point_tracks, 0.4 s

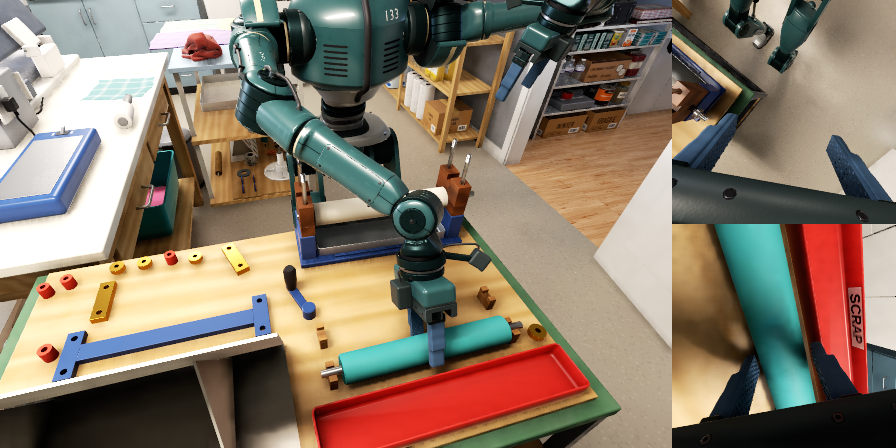R 139 187 553, 12 96 25, 22 22 -95, 55. L 363 -276 724, -16 60 78, 75 -44 49, 94. Base. Camera 548, -1 -75 -66
0: (420.8, 272.2, 0.523)
1: (415.0, 332.1, 0.589)
2: (437.2, 358.5, 0.518)
10: (552.9, 24.5, 0.631)
11: (529.1, 79.3, 0.752)
12: (500.2, 93.5, 0.696)
base: (0.000, 0.000, 0.000)

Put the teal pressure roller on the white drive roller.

0: (420.9, 272.1, 0.523)
1: (417.9, 335.3, 0.579)
2: (433.8, 354.2, 0.527)
